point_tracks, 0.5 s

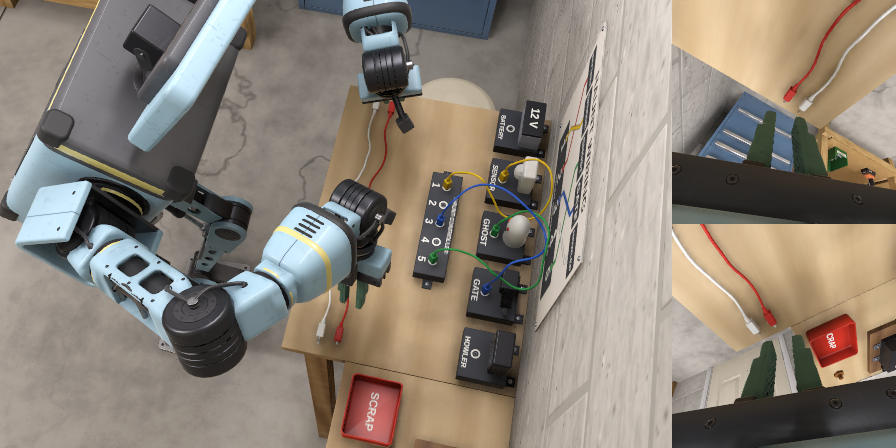R 28 126 1375, -2 73 68, 91 30 -29, 19. L 111 -247 1550, 14 6 99, -98 13 13, 19. Base. Camera 1412, -2 -43 -90
0: (354.3, 246.9, 1.293)
1: (341.3, 292.8, 1.381)
2: (361.9, 300.3, 1.369)
10: (388.2, 80.9, 1.432)
11: (382.7, 96.8, 1.553)
12: (402.7, 93.8, 1.548)
base: (0.000, 0.000, 0.000)

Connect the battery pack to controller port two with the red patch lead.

0: (348.2, 247.6, 1.354)
1: (329.7, 302.6, 1.417)
2: (351.0, 307.5, 1.412)
10: (384.4, 101.5, 1.479)
11: (379.3, 99.2, 1.599)
12: (398.6, 101.5, 1.594)
